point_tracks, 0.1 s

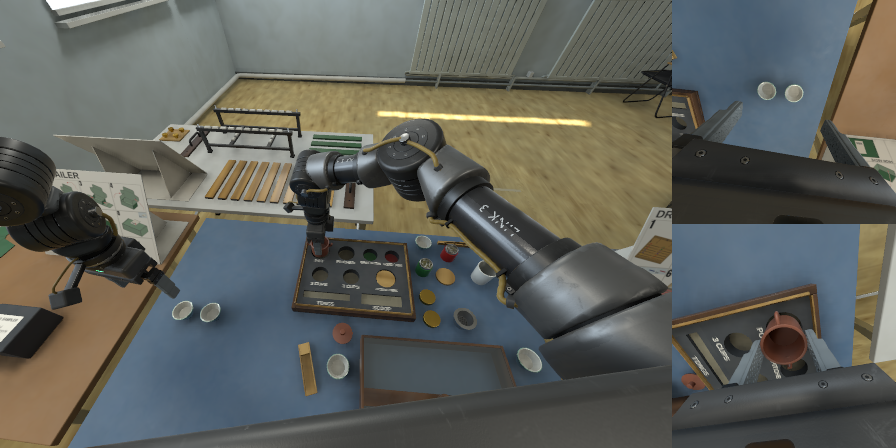R -51 59 760, 1 65 76, 9 -76 64, 58. L -396 130 506, 0 65 76, -98 -15 13, 110. Base. Camera 693, 0 -65 -76
0: (316.4, 216.1, 0.668)
1: (317.2, 252.0, 0.735)
2: (320.6, 232.0, 0.785)
10: (104.6, 253.8, 0.415)
11: (119.7, 279.5, 0.515)
12: (173.9, 291.2, 0.498)
base: (0.000, 0.000, 0.000)

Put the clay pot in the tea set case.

0: (316.7, 220.0, 0.681)
1: (317.5, 254.1, 0.749)
2: (320.6, 235.7, 0.795)
10: (104.6, 253.7, 0.415)
11: (119.7, 279.4, 0.515)
12: (173.9, 291.1, 0.498)
